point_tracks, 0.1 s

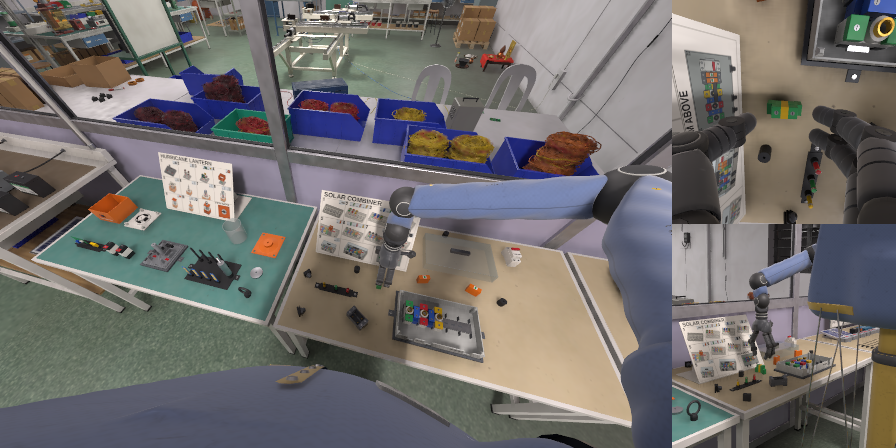R 189 187 888, 0 65 76, -23 74 -63, 65, tips 0 -45 176, 15 43 178, -15 43 178. Base. Camera 904, 0 -64 -77
0: (388.1, 253.8, 0.797)
1: (383.7, 261.2, 0.915)
2: (381.7, 279.9, 0.862)
3: (0.000, -0.045, 0.176)
4: (0.015, 0.043, 0.178)
5: (-0.015, 0.043, 0.178)
base: (0.000, 0.000, 0.000)

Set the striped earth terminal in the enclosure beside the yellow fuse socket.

0: (387.5, 253.5, 0.798)
1: (383.2, 260.6, 0.917)
2: (381.1, 279.5, 0.863)
3: (0.000, -0.045, 0.177)
